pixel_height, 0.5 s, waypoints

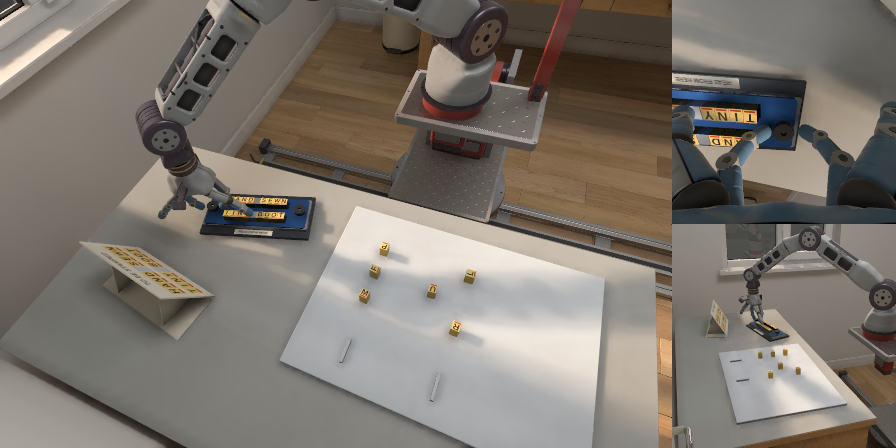R -354 713 557, 1 100 1, -100 1 2, 126, tips 19 -99 131, 18 103 128, -18 25 147, -18 -24 147. Camera 758, -7 82 57, 100 8 0

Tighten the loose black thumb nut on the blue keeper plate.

R206205062t500500499i500500500m500500500r500499500
